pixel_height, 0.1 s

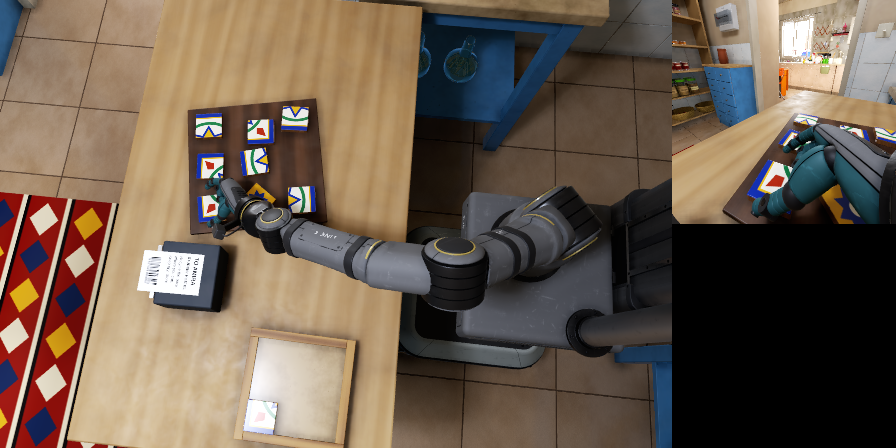R -261 988 309, -69 72 -9, -13 0 99, 45, tips 13 0 105, 13 78 105, 5 37 62. Base. Camera 1032, -1 97 26, 100 1 0

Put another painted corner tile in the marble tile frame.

R211205032500500500499t500501500i500500500m500500500 B500500500
